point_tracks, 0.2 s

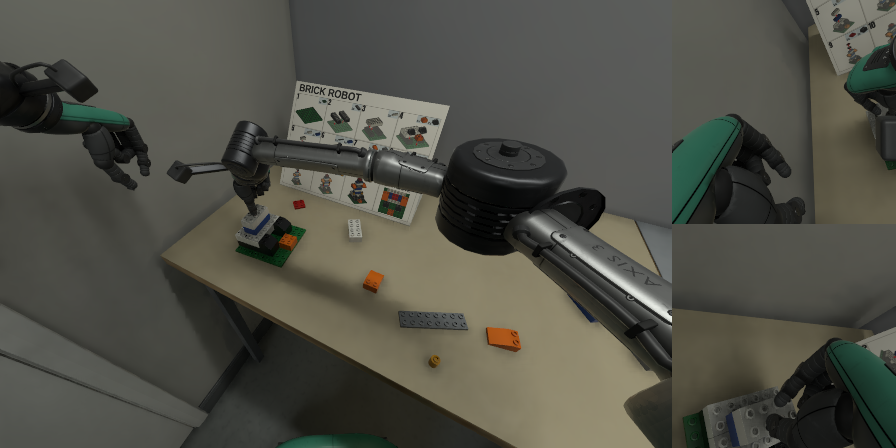R -192 -38 585, -1 71 71, -40 -65 65, 0, tips 15 36 124, 16 59 125, 7 43 74, -10 40 66, -22 39 60. L -333 -81 427, 0 70 71, -5 71 -70, 11, tips 15 -28 124, 15 -65 125, 7 -43 74, -10 -40 66, -21 -39 60. Base. Head -2 40. Camera 487, 0 -71 -70
0: (237.4, 160.1, 0.500)
1: (252.1, 209.1, 0.578)
2: (250.4, 203.6, 0.591)
3: (0.015, 0.036, 0.124)
4: (0.016, 0.059, 0.125)
5: (0.007, 0.043, 0.074)
6: (-0.010, 0.040, 0.066)
7: (-0.022, 0.039, 0.060)
10: (86.5, 98.9, 0.342)
11: (130.0, 179.8, 0.416)
12: (141.2, 169.0, 0.438)
13: (0.015, -0.028, 0.124)
14: (0.015, -0.065, 0.125)
15: (0.007, -0.043, 0.074)
16: (-0.010, -0.040, 0.066)
17: (-0.021, -0.039, 0.060)
base: (0.000, 0.000, 0.000)
head: (-0.037, 0.694)

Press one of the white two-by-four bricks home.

0: (238.1, 159.0, 0.496)
1: (253.7, 209.3, 0.572)
2: (251.3, 202.1, 0.590)
3: (0.015, 0.028, 0.124)
4: (0.015, 0.065, 0.125)
7: (-0.021, 0.039, 0.060)
10: (87.3, 99.0, 0.343)
11: (130.5, 179.6, 0.417)
12: (141.6, 169.0, 0.439)
15: (0.006, -0.043, 0.075)
16: (-0.010, -0.041, 0.066)
17: (-0.021, -0.039, 0.059)
